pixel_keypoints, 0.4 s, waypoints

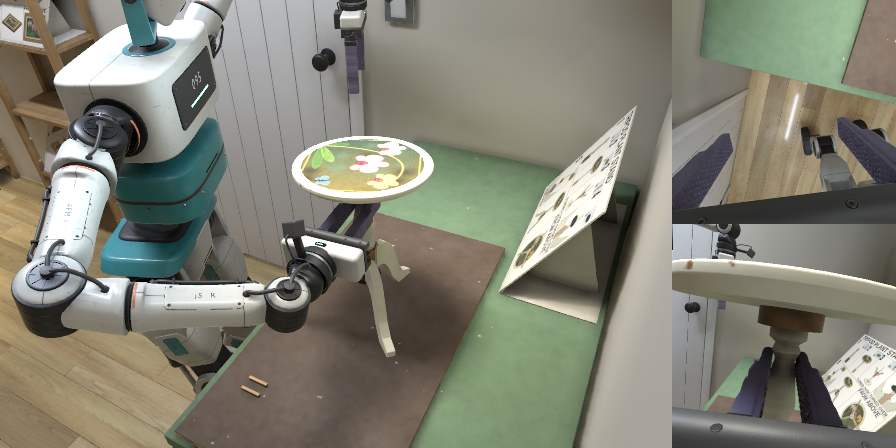R 48 -39 927, 45 -58 68, 89 20 -42, 28. L 52 -366 1344, 8 78 62, -14 63 -77, 128. Base. Camera 1652, -8 -78 -62

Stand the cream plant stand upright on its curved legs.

R497553526523480510533484523 L517205500 B500500500
